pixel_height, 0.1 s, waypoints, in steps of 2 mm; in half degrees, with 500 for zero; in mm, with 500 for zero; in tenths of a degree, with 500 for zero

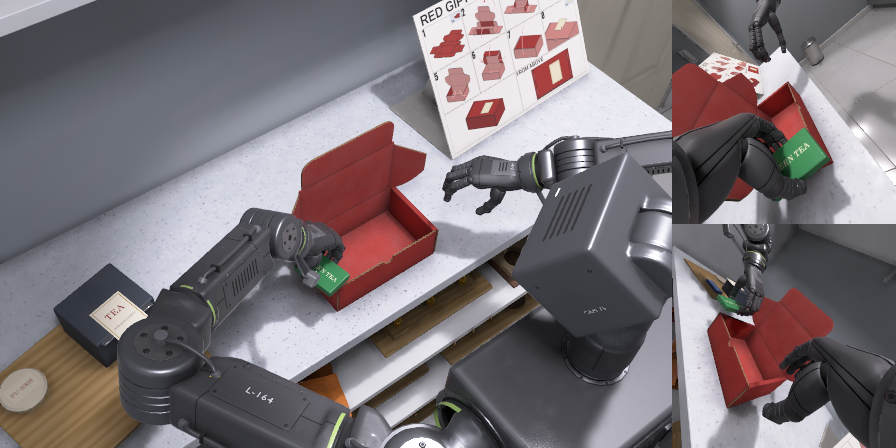R 226 1029 846, -36 93 9, -90 -37 24, 48, tips 12 9 105, 17 70 106, 4 70 105, -11 71 102, -23 72 92. L -16 1065 734, -1 100 0, -67 -1 -74, 46, tips 13 -8 105, 18 -66 105, 3 -66 105, -11 -66 102, -23 -63 92. Base. Camera 2021, 1 79 61, 100 -1 0

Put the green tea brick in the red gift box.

R464202496500500500501t500501499i500501500m500499501r500499500l500500500 L353246476500519499486t500487499i500507499m500504499r500502501l499500500 B500499500
